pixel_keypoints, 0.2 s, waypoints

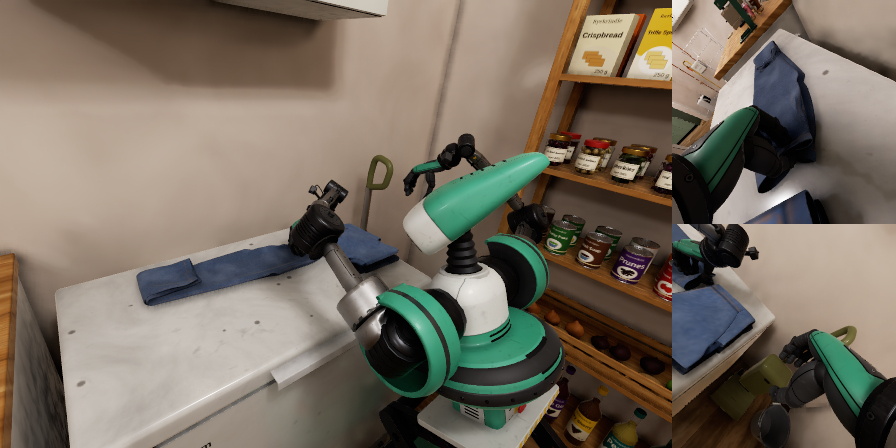R 275 -100 1126, -12 87 47, -80 -37 47, 46, tips 14 16 124, 21 77 126, 4 78 126, -12 78 122, -27 80 109. L -118 83 1078, -13 91 39, 79 -14 60, 17, tips 15 -28 125, 21 -60 125, 4 -61 125, -13 -56 122, -28 -58 109. Base. Camera 1420, 8 -90 -44

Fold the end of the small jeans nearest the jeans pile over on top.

R588404501589461499569449503t500500500i500500500m500500500r500500500l500500500 L466487500465537495459539504t500493499i500499500m500505500r500507499l500505500 B500500500
